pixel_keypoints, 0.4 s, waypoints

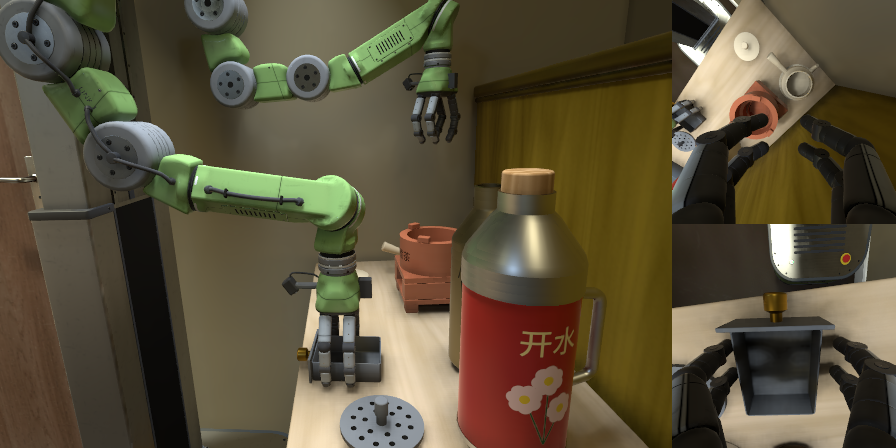R 10 217 666, 5 97 24, 11 -24 96, 109, tips 18 -63 147, 18 63 146, -18 63 146, -18 -63 146. L 230 -201 924, 4 97 24, 75 -19 64, 35, tips 18 25 146, 18 -25 147, -18 -25 147, -18 25 146. Base. Camera 389, -4 -97 -24

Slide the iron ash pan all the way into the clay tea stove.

R494593494493731489502663498t500500500i500500499m500500499r500500499 L599287500606368502590370497t500500500i500500500m500500500r500501500 B500500500
